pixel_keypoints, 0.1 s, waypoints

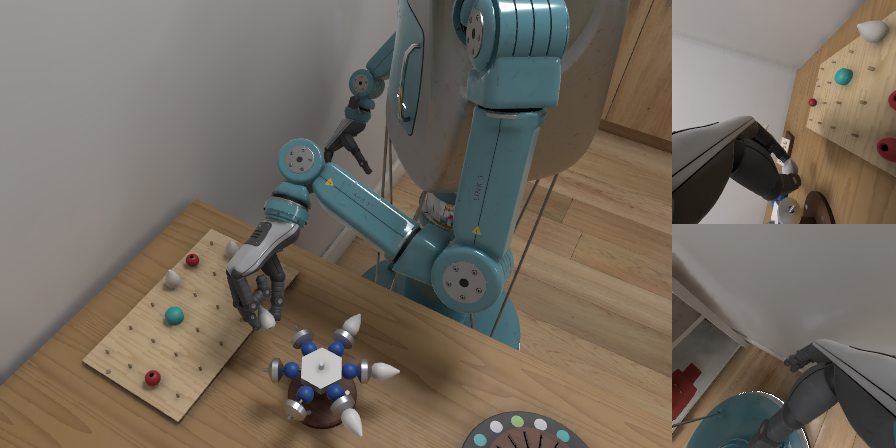R 27 -115 1502, 24 97 -5, -81 23 54, 96, tips 15 -12 123, 21 106 124, 4 106 125. L -103 132 889, 17 96 22, 76 -27 60, 9, tips 15 -29 124, 15 -61 126, 7 -45 63. Base. Camera 1598, 0 -67 -74

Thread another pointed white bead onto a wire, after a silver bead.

R498356500 L424509541451624511438631519t501490498i502511497m500500500 B500500500
